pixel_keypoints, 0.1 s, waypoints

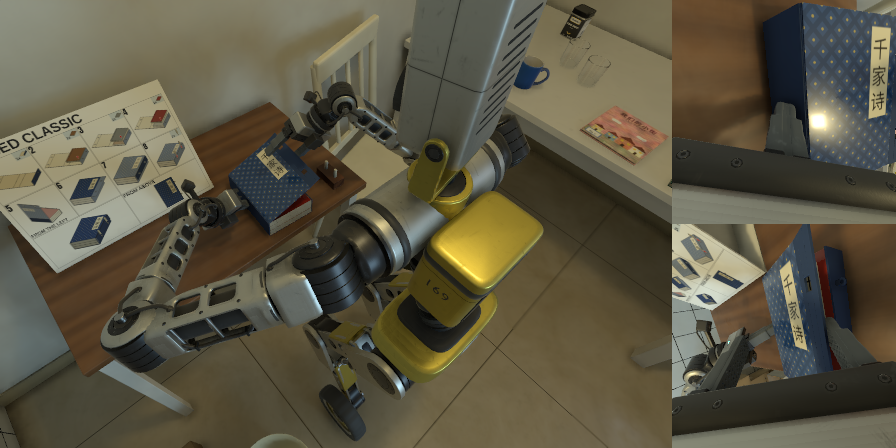R -136 -180 946, -72 50 48, 55 0 83, 85. L -245 -51 975, 32 -17 93, 79 -51 -36, 0. Base. Camera 821, 6 -57 -82

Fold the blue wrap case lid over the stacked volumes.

R483360529435395520462407527 L380479502411466500403474503 B500500500
